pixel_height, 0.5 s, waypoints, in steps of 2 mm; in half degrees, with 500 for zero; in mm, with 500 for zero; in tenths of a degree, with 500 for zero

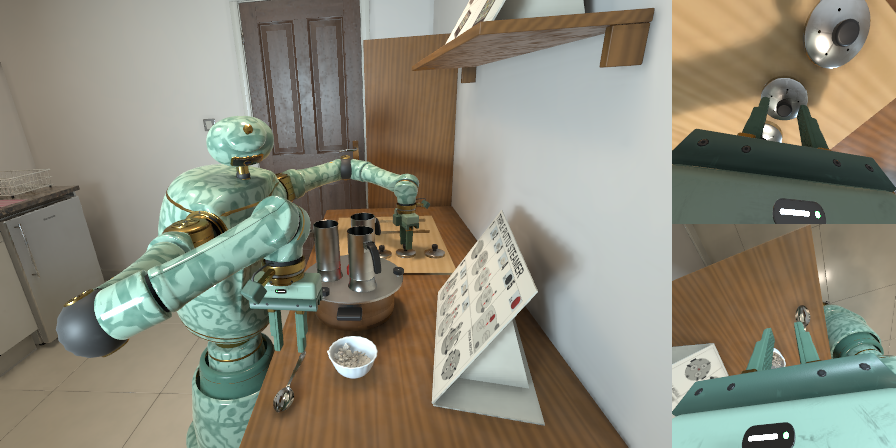R -101 391 516, -2 100 -8, -99 0 16, 30. L 223 518 1214, -1 100 0, 23 0 -97, 40. Base. Camera 1388, -2 33 94, 100 6 0

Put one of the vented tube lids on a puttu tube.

R289341499 L405245430500500500500 B500500500
